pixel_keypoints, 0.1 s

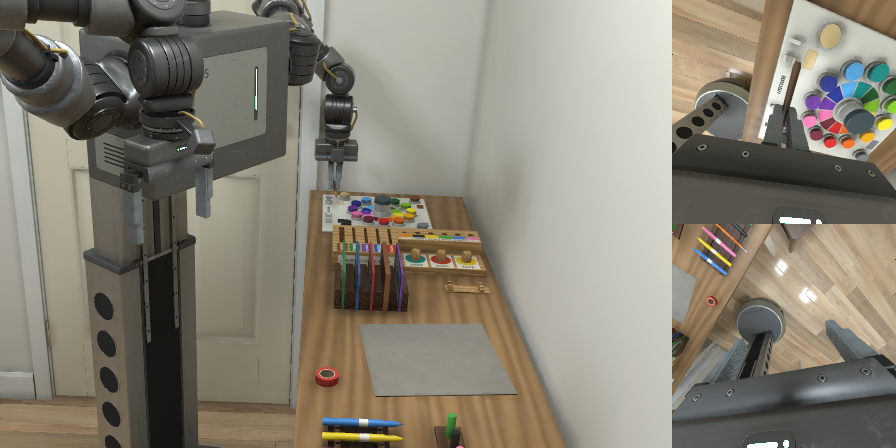R -221 -5 1074, -5 92 39, -59 29 -75, 110. L -5 -106 2149, -6 92 39, 99 2 10, 7. Base. Camera 833, 5 -92 -39

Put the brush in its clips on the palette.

R333365500 L495387512496450511489449512 B500500500
